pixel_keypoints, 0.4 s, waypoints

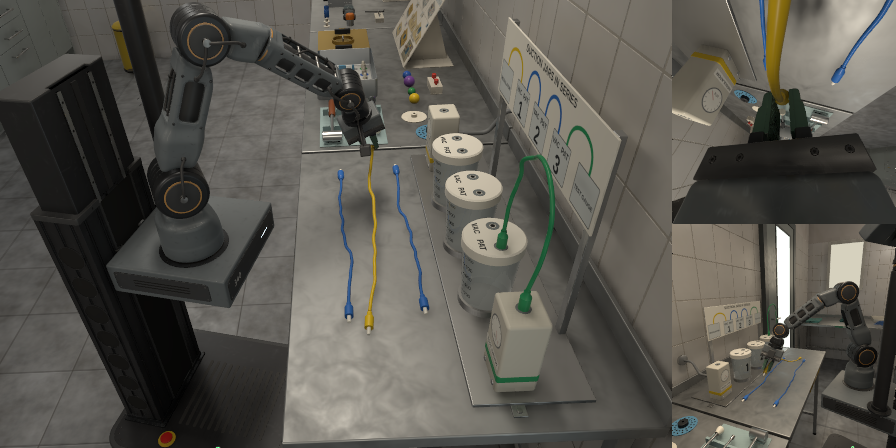R 82 -202 1334, 30 49 82, -90 42 9, 15. Base. Camera 795, -5 -79 -61

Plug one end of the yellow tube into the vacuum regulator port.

R505262563527315546521322542 B500500500
